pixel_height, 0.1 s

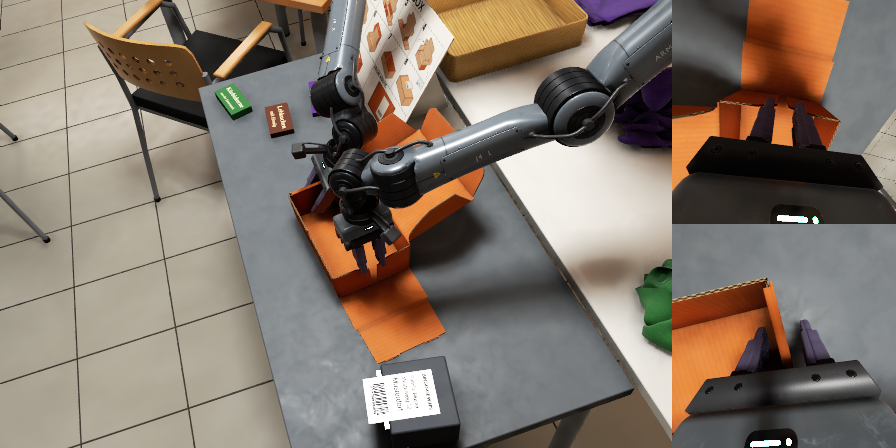R -163 1021 867, -49 87 -3, -32 -14 94, 45. L -45 973 662, 6 99 -16, -91 -1 -41, 27. Base. Camera 1052, -9 79 61, 99 11 0

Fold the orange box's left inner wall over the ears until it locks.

R314193046494496501505 L373262070501500499503 B500500500
